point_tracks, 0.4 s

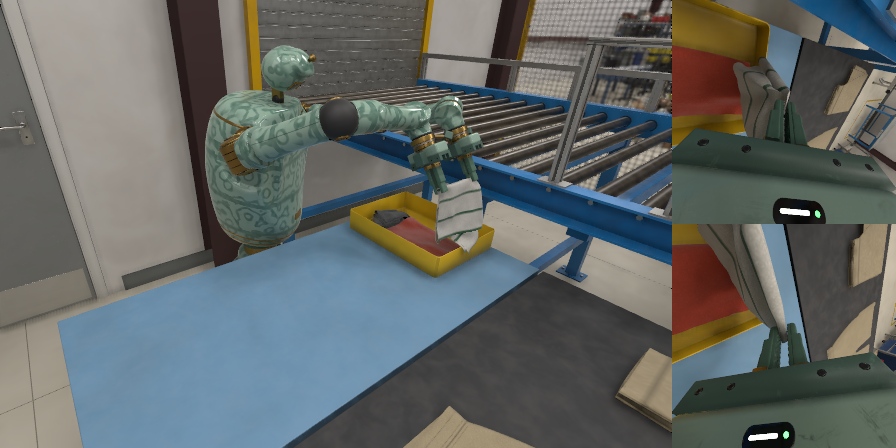R 292 -98 1062, 35 93 5, 52 -15 -84, 11. L 410 -140 1142, 36 93 6, 53 -15 -84, 4. Base. Camera 655, 3 -89 -46
0: (424.7, 147.5, 1.056)
1: (435.3, 189.3, 1.075)
2: (443.6, 186.7, 1.049)
10: (457.6, 139.0, 1.135)
11: (474.4, 175.7, 1.132)
12: (467.8, 177.7, 1.152)
base: (0.000, 0.000, 0.000)

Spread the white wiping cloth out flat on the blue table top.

0: (424.8, 147.6, 1.056)
1: (435.9, 189.1, 1.073)
2: (443.0, 186.9, 1.051)
10: (457.6, 138.9, 1.135)
11: (473.9, 175.8, 1.134)
12: (468.4, 177.4, 1.151)
